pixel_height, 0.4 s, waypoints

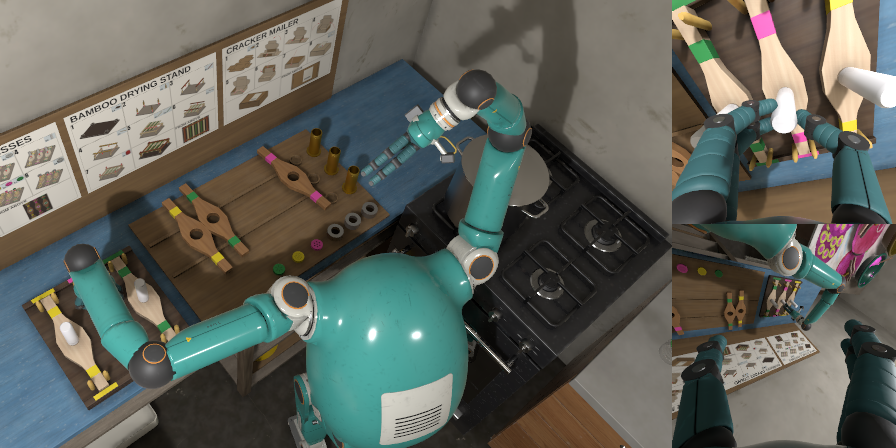R 218 964 782, -63 75 -21, -34 -51 -79, 126, tips 0 -75 146, 12 74 147, -12 74 147. L -380 1483 680, 3 100 1, -94 3 -33, 18, tips 0 20 144, 12 -15 146, -12 -16 146. Base. Camera 1600, 11 83 54, 99 -13 0

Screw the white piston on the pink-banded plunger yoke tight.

R379163636i500500500m500500500 L103305117500610500485t500480492i500516494m500514495 B500500500
